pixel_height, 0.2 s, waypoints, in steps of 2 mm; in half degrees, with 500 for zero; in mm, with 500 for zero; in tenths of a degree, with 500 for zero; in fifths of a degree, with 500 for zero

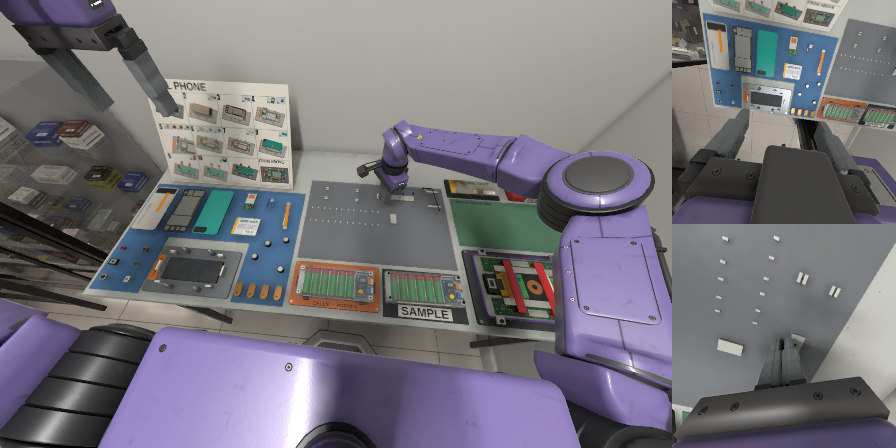R 154 557 452, 0 100 0, -42 0 91, 5. L -300 184 327, 0 100 0, 99 0 -12, 94. Base. Head 7 58. Camera 1382, 0 85 53, 100 0 0

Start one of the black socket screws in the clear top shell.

R385191424500500500495 L131101599 B500500500
